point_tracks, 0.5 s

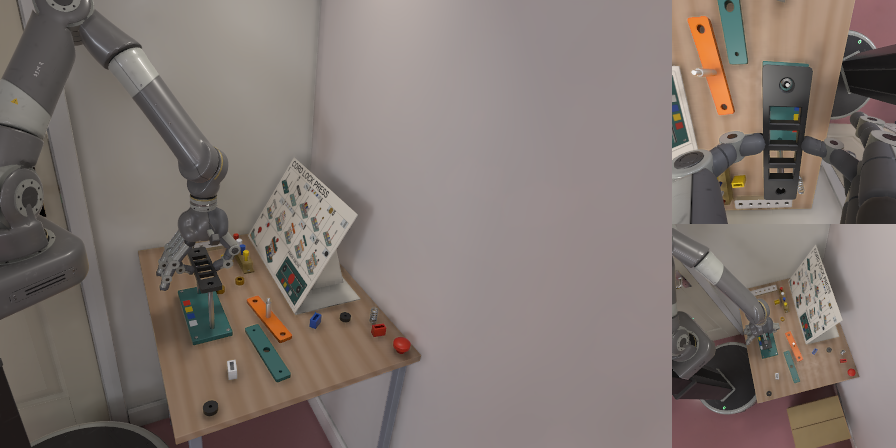R -327 114 1074, -14 88 45, -88 10 -46, 43, tips 0 -35 158, 30 95 176, 0 31 161, -30 94 177. Base. Camera 1543, 9 -88 -46
0: (202.6, 226.4, 1.020)
1: (215.3, 267.3, 1.089)
2: (189.3, 271.0, 1.060)
3: (0.000, -0.035, 0.158)
4: (0.030, 0.095, 0.176)
5: (0.000, 0.031, 0.161)
6: (-0.030, 0.094, 0.177)
base: (0.000, 0.000, 0.000)

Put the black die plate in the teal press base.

0: (202.8, 230.4, 1.026)
1: (212.6, 271.3, 1.091)
2: (192.8, 274.2, 1.069)
3: (0.000, -0.022, 0.153)
4: (0.030, 0.094, 0.176)
5: (0.000, 0.012, 0.152)
